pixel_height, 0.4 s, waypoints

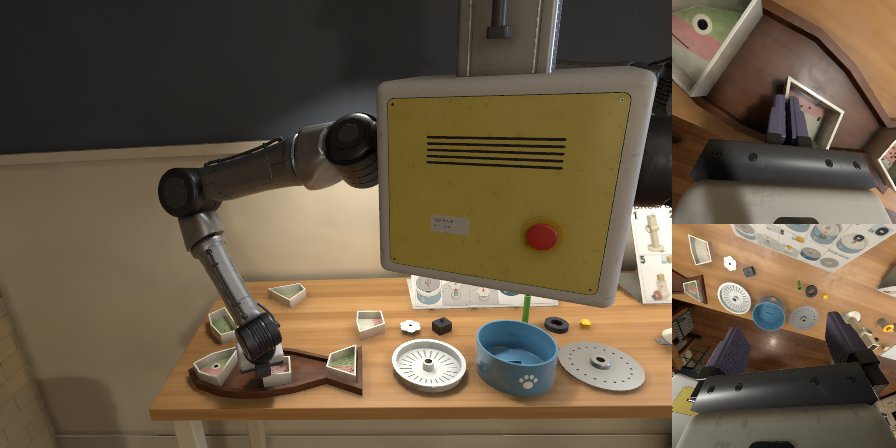R 419 202 1057, -7 100 2, 91 5 42, 94. L -215 641 808, -16 84 52, 95 0 30, 4. Base. Camera 690, -2 35 94, 100 6 0

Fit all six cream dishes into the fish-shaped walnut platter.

R507143488 L260368044500500500496 B500500500
